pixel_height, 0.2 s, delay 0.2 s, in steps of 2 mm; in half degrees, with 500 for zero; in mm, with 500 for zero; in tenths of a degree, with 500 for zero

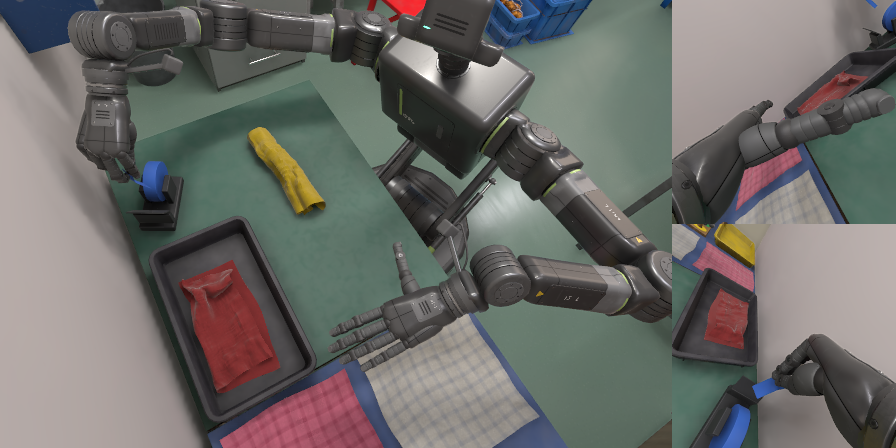R -324 645 419, -8 99 -15, 4 -15 -99, 0, tips 14 42 125, 24 45 124, 7 51 127, -10 43 56, -22 42 51. L 122 722 169, -32 94 -13, 87 35 35, 96, tips 122 -2 32, 27 -144 97, 5 -153 102, -18 -145 97, -40 -125 82. Base. Camera 1644, 6 89 45, 100 -7 0

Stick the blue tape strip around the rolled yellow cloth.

R126168504500500500501t502516494i498496498m499490495r500500500l501499500 L378328461t500502499i500500500m500500501r500500500l499500499 B500500500
